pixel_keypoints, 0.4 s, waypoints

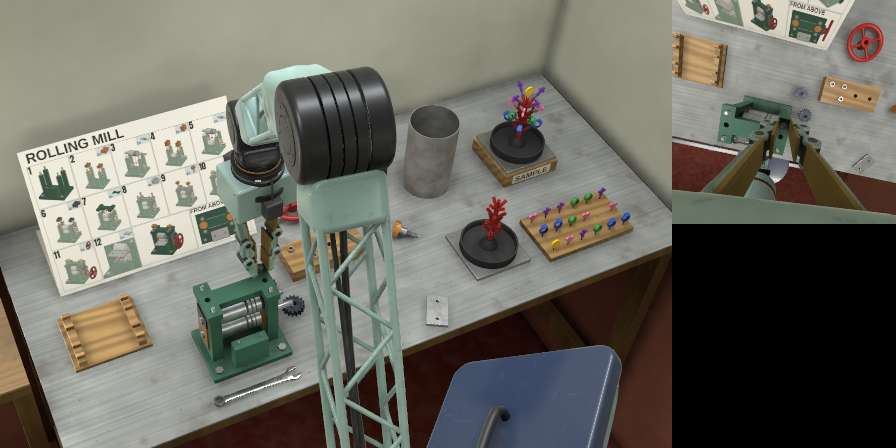R -141 66 1857, -5 67 74, 85 -36 38, 21. Base. Camera 1611, 4 -67 -74

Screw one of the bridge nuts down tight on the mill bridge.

R422486500418565496428539504 B500500500
